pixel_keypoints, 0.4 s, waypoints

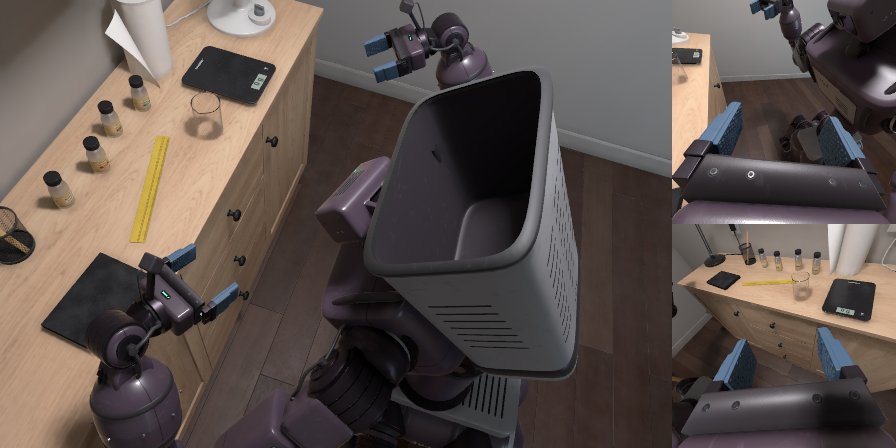R 88 -368 1151, -94 31 12, -22 -84 50, 76. L -211 83 850, 63 -49 60, 75 60 -30, 94. Camera 1835, 10 -54 -83

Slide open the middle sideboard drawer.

R545213463511288495499253492 L313637500
